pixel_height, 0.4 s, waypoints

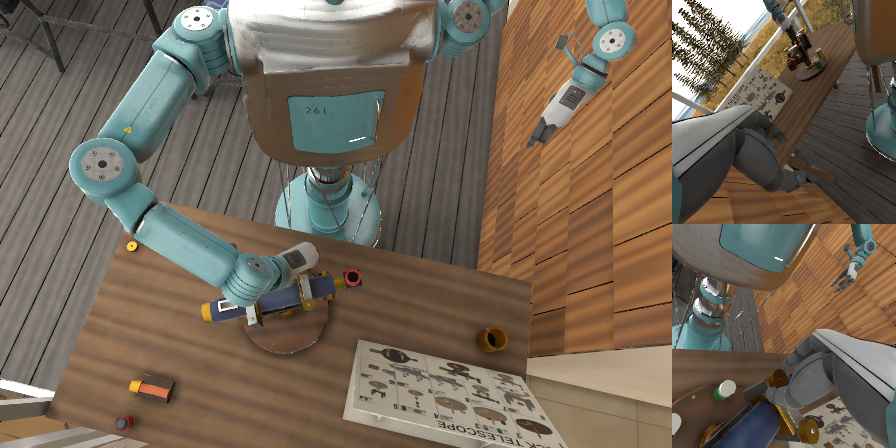R -55 889 223, 0 100 0, 83 0 56, 16, tips 15 25 125, 15 68 126, 6 43 74. L 481 817 525, 0 100 0, 56 0 83, 33, tips 15 -14 124, 15 -80 125, 6 -44 74. Base. Camera 1122, 2 94 34, 100 -2 0

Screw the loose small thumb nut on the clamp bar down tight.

R300266234499475500484t500508498i501489498m500500499 L537132305500500500501t500500500i500500500m500500500 B500500500
